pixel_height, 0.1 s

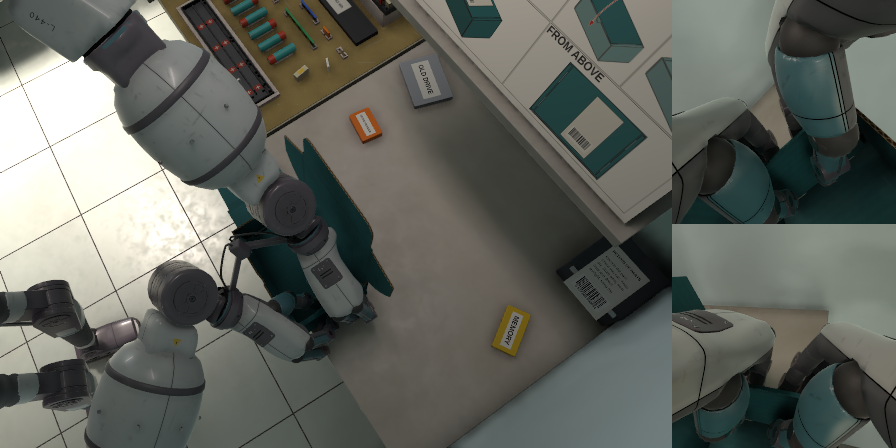R -84 889 150, 46 81 37, 55 7 -83, 18, tips 21 39 153, 30 77 154, 6 78 154. L -33 897 181, 22 97 7, -51 5 86, 7, tips 22 -45 152, 29 -72 153, 6 -72 152. Base. Camera 934, -6 94 33, 100 6 0

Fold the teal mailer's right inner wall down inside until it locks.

R320315045502500502493t500503500i500496500m500495500 L349296037500500500493t502470487i500518492m500507497 B500500500
